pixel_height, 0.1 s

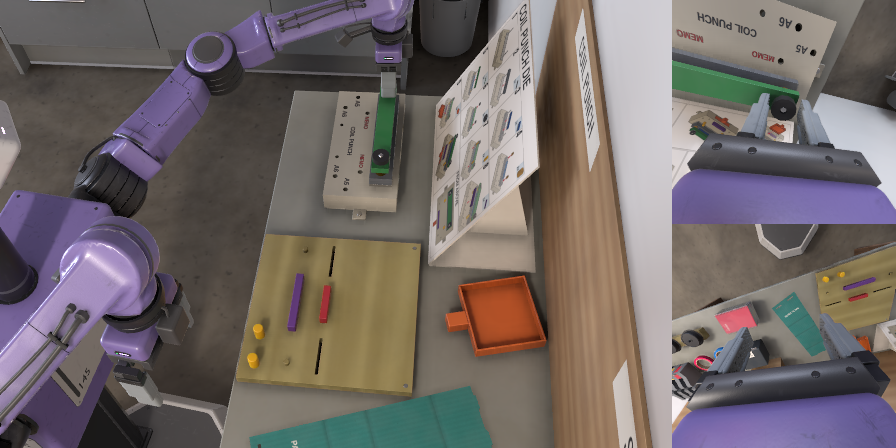R -250 794 389, 0 100 1, 23 -1 97, 94. L 48 1048 1112, 0 100 0, 5 0 100, 41. Base. Camera 1148, -5 81 59, 100 6 0

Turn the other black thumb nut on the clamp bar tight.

R164356354 L387082100500426500500 B500500500
